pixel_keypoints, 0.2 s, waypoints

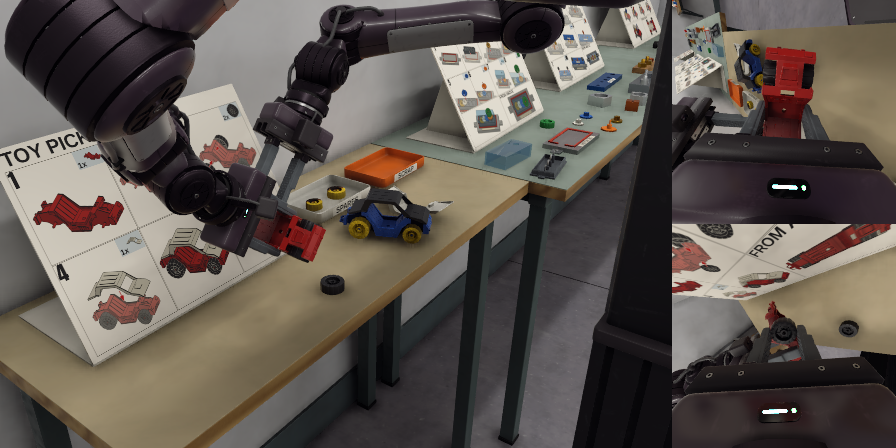R -99 -50 962, -37 92 -11, 72 36 60, 37. L -82 10 925, 49 30 82, -38 92 -11, 49. Base. Camera 536, -2 -90 -45

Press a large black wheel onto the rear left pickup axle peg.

R464342500424441506444457495 L391468500435533501450484499 B500500500
